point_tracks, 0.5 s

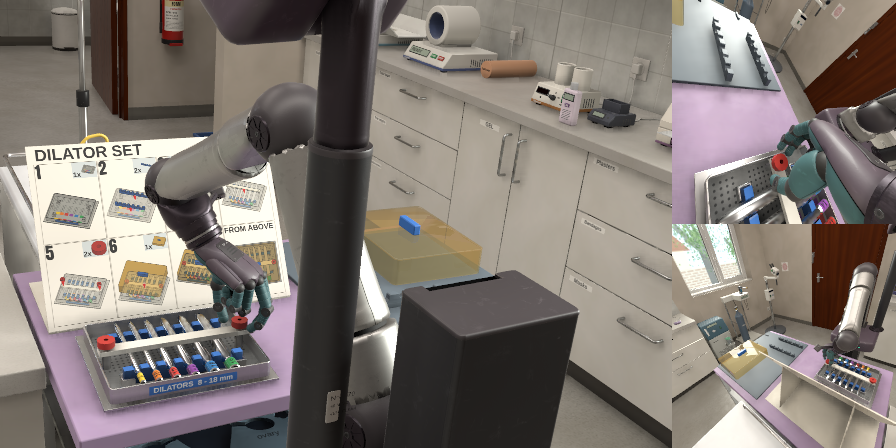R -152 148 1301, -9 93 37, 94 19 -26, 36, tips 14 21 124, 24 73 125, 6 72 125, -10 41 61, -22 40 55. Base. Camera 679, 8 -93 -36
0: (241.4, 247.2, 1.256)
1: (221.7, 313.4, 1.308)
2: (254.5, 321.5, 1.293)
3: (0.014, 0.021, 0.124)
4: (0.024, 0.073, 0.125)
5: (0.006, 0.072, 0.125)
6: (-0.010, 0.041, 0.061)
7: (-0.022, 0.040, 0.055)
base: (0.000, 0.000, 0.000)

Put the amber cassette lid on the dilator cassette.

0: (242.0, 235.3, 1.250)
1: (222.8, 302.6, 1.301)
2: (254.5, 310.2, 1.287)
3: (0.015, 0.023, 0.124)
4: (0.023, 0.072, 0.125)
5: (0.006, 0.071, 0.125)
6: (-0.010, 0.041, 0.064)
7: (-0.021, 0.040, 0.058)
